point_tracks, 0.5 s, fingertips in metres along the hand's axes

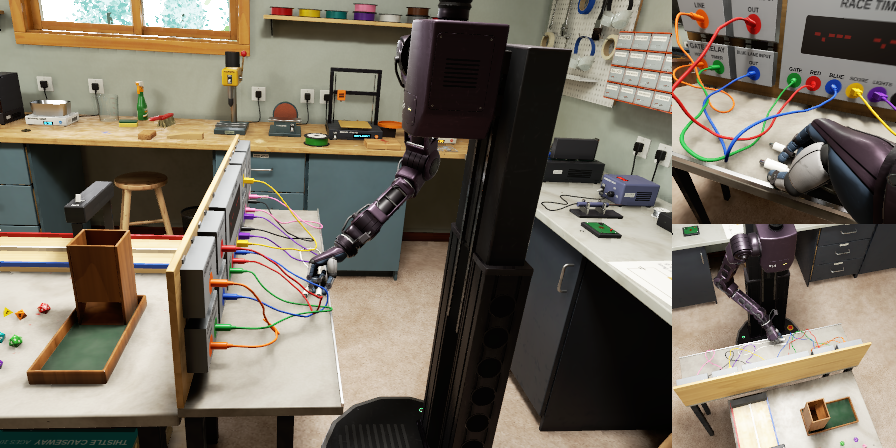R -41 161 1195, -12 97 -21, -99 -13 -5, 6, tips 15 27 104, 13 54 105, 5 37 62, -8 34 56, -18 33 50. Base. Camera 611, 6 -93 -38
0: (324.4, 240.9, 1.220)
1: (323.4, 289.7, 1.195)
2: (313.0, 288.4, 1.194)
3 thumb: (0.015, 0.027, 0.104)
4 index: (0.013, 0.054, 0.105)
5 middle: (0.005, 0.037, 0.062)
6 ring: (-0.008, 0.034, 0.056)
7 little: (-0.018, 0.033, 0.050)
base: (0.000, 0.000, 0.000)

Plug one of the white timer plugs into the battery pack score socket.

0: (324.8, 243.7, 1.222)
1: (322.6, 292.4, 1.197)
2: (314.4, 291.4, 1.197)
3 thumb: (0.013, 0.034, 0.103)
4 index: (0.013, 0.046, 0.104)
5 middle: (0.005, 0.037, 0.061)
6 ring: (-0.008, 0.034, 0.055)
